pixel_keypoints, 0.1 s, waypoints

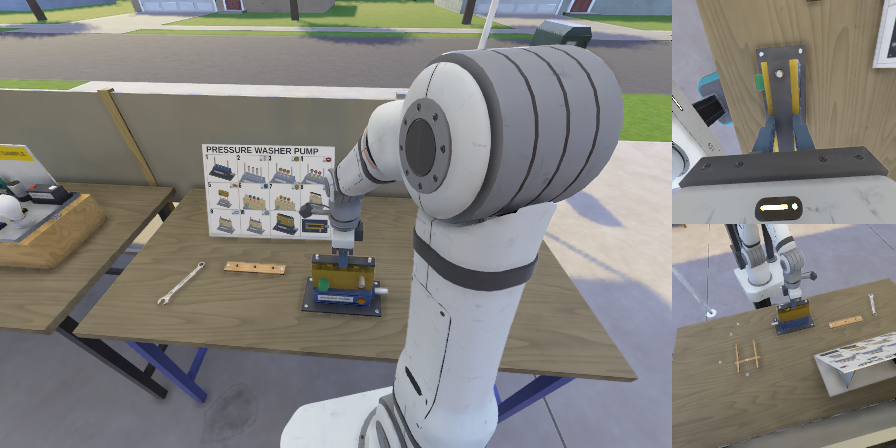R 19 86 686, 0 74 67, 7 -67 74, 25. Base. Camera 703, 0 -74 -67

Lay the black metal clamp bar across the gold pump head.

R507499504506555518507546491 B500500500
